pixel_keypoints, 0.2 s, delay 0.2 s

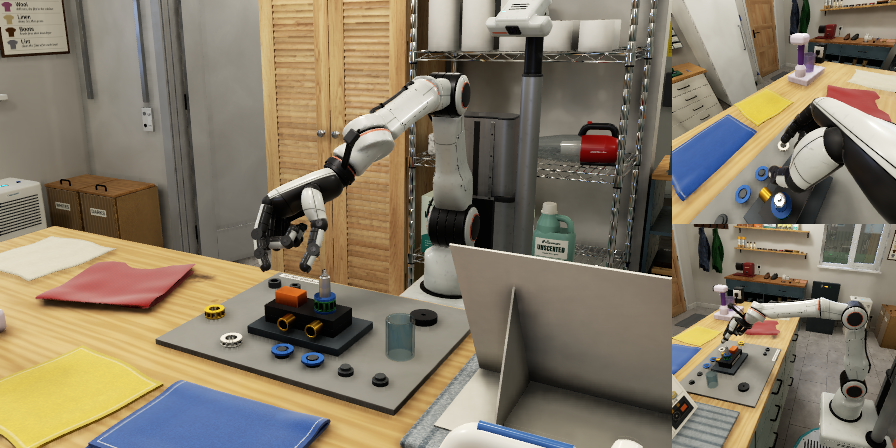R -91 67 1229, -7 94 -34, -99 -2 16, 31, tips 21 30 177, 22 103 178, 9 62 105, -14 57 94, -30 55 85. Base. Camera 578, -2 -96 -29

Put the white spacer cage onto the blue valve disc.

R432515512429607509406603513t500500500i500500500m500500500r500500499l500500500
